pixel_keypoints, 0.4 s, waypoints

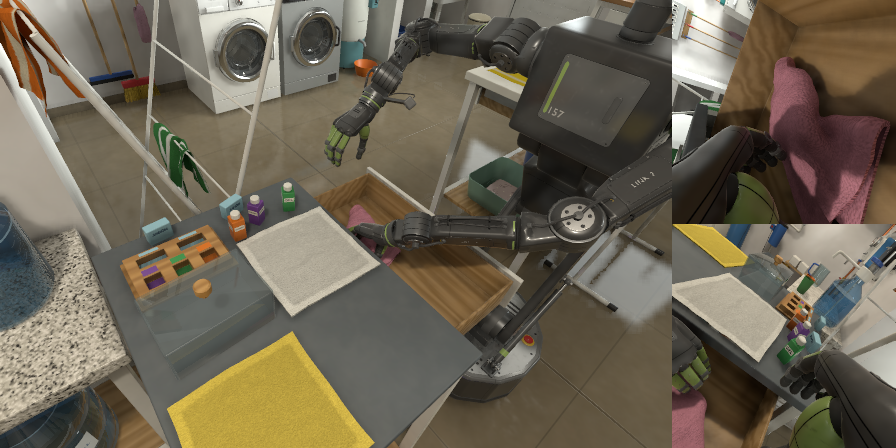R 33 -176 985, -16 80 58, -73 30 -61, 67, tips 15 6 124, 21 87 125, 4 88 126, -12 88 121, -27 88 110. L 65 86 992, -43 74 52, 42 67 -61, 75, tips 15 -2 124, 21 -92 125, 4 -92 125, -13 -93 122, -27 -94 107. Base. Camera 1495, 6 -72 -70

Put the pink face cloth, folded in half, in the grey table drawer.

R520335500523396502498406497t500500500i500500500m500500500l499501499 L545498501531569499514527503t500500500i500500500m500499500r500500500l500500500 B500500500
